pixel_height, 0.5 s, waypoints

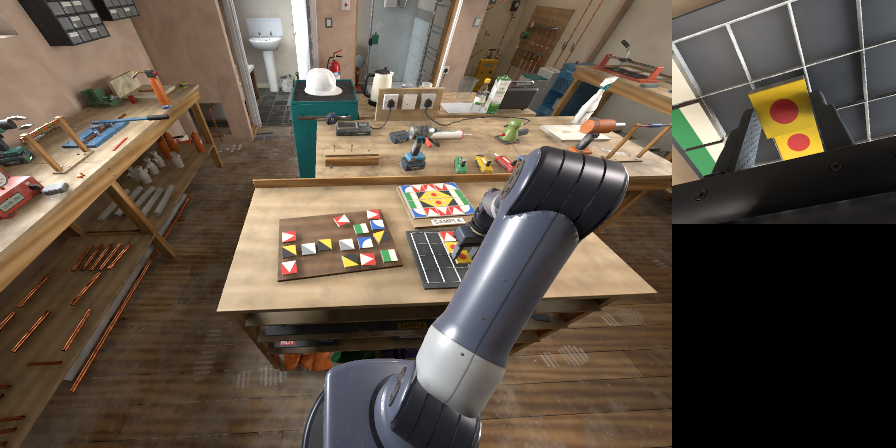R 418 622 452, 0 100 1, -100 0 -5, 47. Base. Camera 674, 0 72 69, 100 0 0

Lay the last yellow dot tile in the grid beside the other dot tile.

R461255042500500500494 B500500500
